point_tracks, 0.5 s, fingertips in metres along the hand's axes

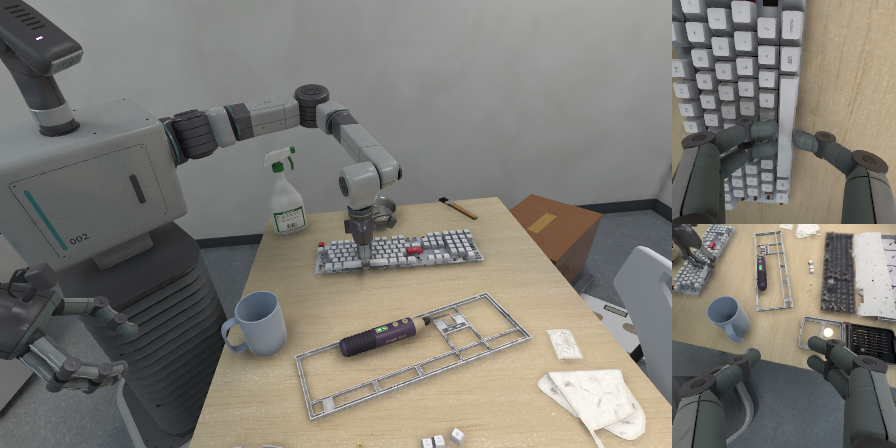R -287 165 446, 70 51 50, 23 50 -84, 51, tips 0 -35 145, 12 34 147, -12 34 146. L 77 99 882, 12 82 56, -1 57 -82, 13, tips 0 17 130, 12 -14 130, -12 -14 130. Camera 581, -11 -84 -53
0: (9.9, 313.2, 0.387)
1: (124.9, 327.5, 0.476)
2: (108.0, 371.3, 0.417)
3 thumb: (0.000, -0.035, 0.145)
4 index: (0.012, 0.034, 0.147)
5 middle: (-0.012, 0.034, 0.146)
10: (360.9, 223.4, 0.814)
11: (365.0, 265.3, 0.868)
12: (364.3, 256.8, 0.896)
13 thumb: (0.000, 0.017, 0.130)
14 index: (0.012, -0.014, 0.130)
15 middle: (-0.012, -0.014, 0.130)

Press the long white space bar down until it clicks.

0: (9.8, 313.1, 0.387)
1: (124.9, 327.3, 0.477)
2: (107.9, 371.3, 0.416)
3 thumb: (0.000, -0.035, 0.146)
4 index: (0.012, 0.035, 0.147)
5 middle: (-0.012, 0.033, 0.146)
10: (360.7, 219.8, 0.814)
11: (364.7, 262.3, 0.866)
12: (364.0, 255.5, 0.890)
13 thumb: (0.000, 0.012, 0.130)
14 index: (0.012, -0.011, 0.131)
15 middle: (-0.012, -0.011, 0.131)
